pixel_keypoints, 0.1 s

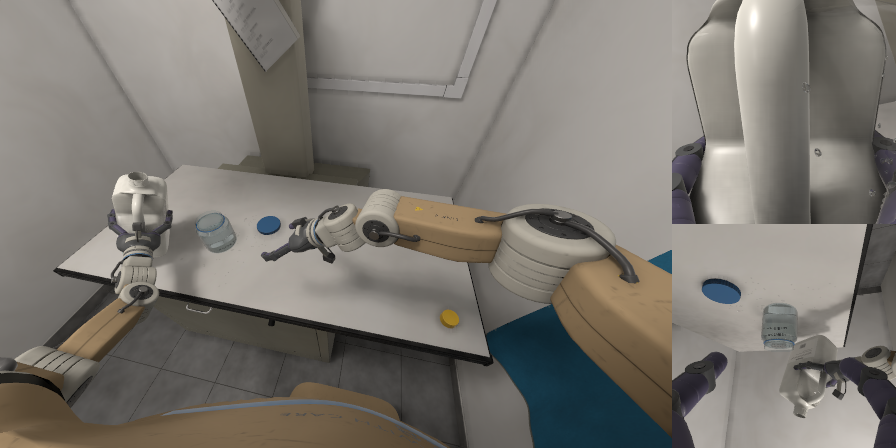R -142 40 571, -69 14 71, -48 63 -60, 92, tips 0 -55 146, 0 54 147. L -592 -31 684, -42 -72 55, 81 -3 58, 111, tips 0 67 145, 0 -60 147. Camera 1473, 0 -69 -73

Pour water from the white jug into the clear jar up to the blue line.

R472514500458500504428547496t500500500i500500500 L301528498327482489279489518t500457502i500563487
